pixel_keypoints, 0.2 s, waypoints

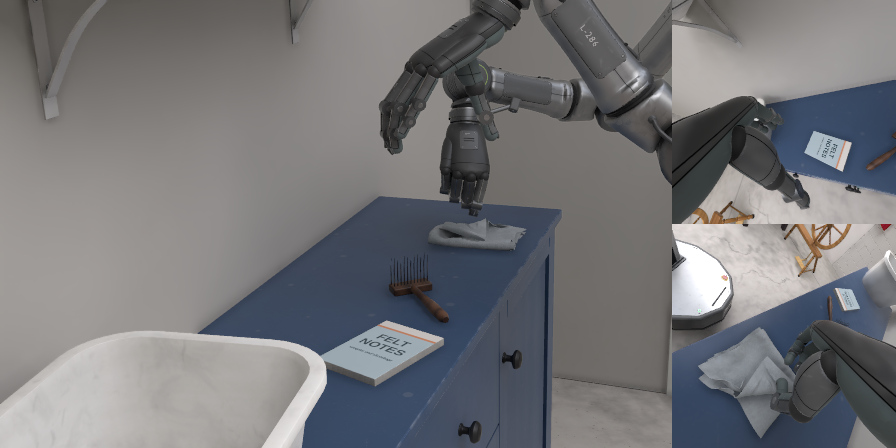R 259 -30 1780, -2 84 54, -3 54 -84, 13, tips 20 34 128, 20 78 130, 7 52 89, -12 48 79, -26 46 71. L 141 -119 1229, 6 95 31, 98 -11 14, 114, tips 18 13 147, 25 -124 148, 5 -124 149, -15 -125 145, -33 -123 122. Camera 608, -6 -95 -31

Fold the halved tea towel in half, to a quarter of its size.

R635421490625486497627505496t500500500i500500500m500500499r500500500l501500500 L602231500652359500555373500
